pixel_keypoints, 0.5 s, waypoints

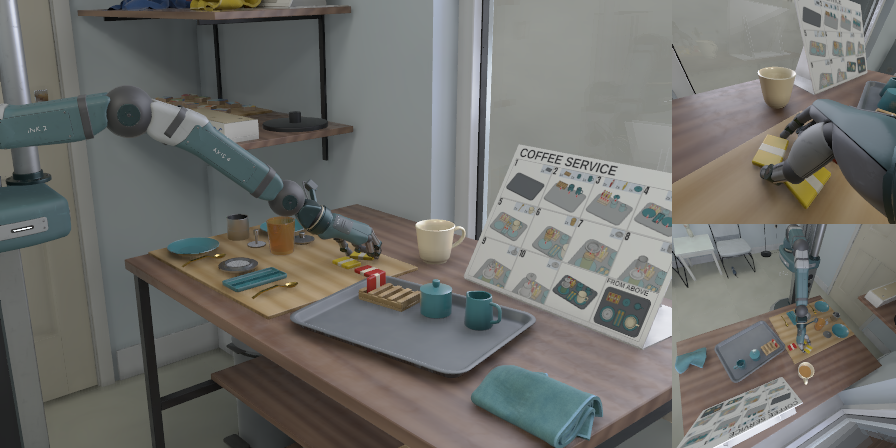R 61 65 1714, 27 59 76, 92 8 -38, 34, tips 17 10 124, 16 74 125, 6 43 68. Base. Camera 586, -2 -96 -29

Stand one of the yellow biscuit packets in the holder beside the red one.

R513455485519510481536510485t499512499i501491498m500500495 B500500500
